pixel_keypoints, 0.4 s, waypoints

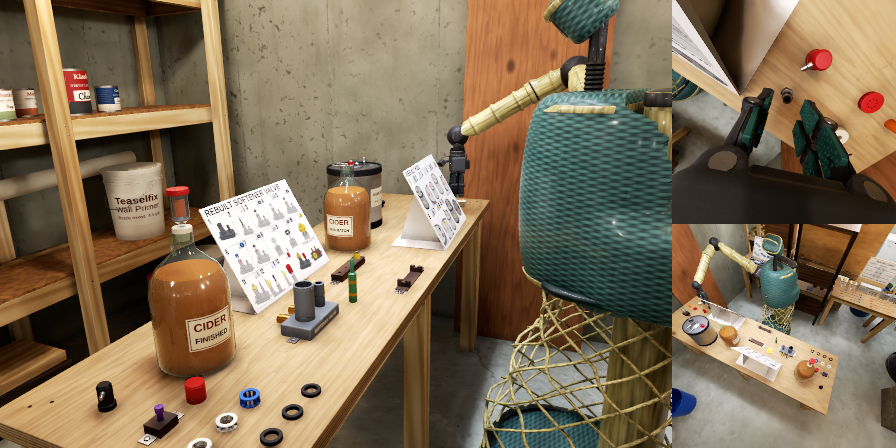R 507 -138 2125, 4 96 27, 4 -27 96, 38. Base. Camera 564, -4 -96 -27

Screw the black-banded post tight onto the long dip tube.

R618429510619474510616469510 B500500500
